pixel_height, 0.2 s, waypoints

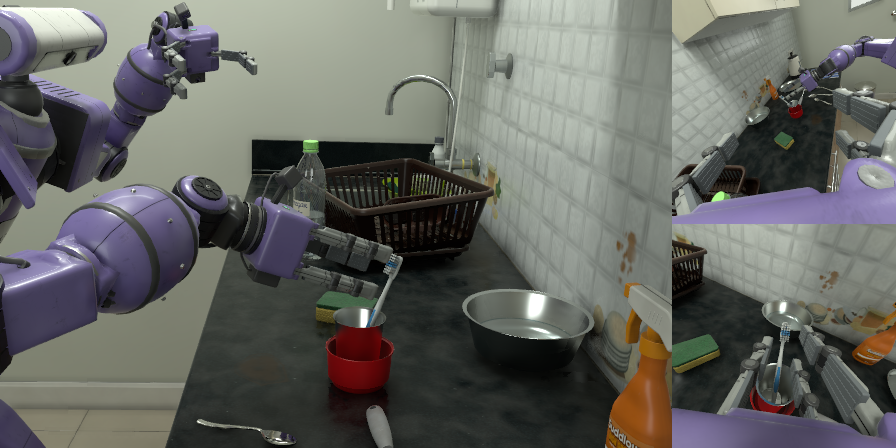R 46 333 955, 86 38 35, 39 -2 -92, 35. L -209 120 1380, 51 27 -81, -86 12 -50, 128. Camera 505, 1 28 96, 100 -3 0

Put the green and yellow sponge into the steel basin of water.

R360250183495515504540 L220074385
